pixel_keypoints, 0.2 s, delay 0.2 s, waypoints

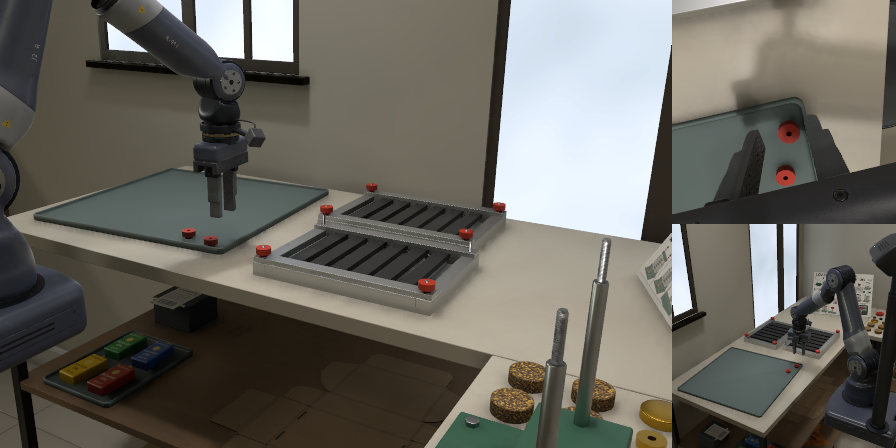R -201 -30 1247, -2 95 30, -36 27 -89, 38. Base. Camera 445, 1 -95 -31

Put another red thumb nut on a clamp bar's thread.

R353369538360459538351472537 B500500500
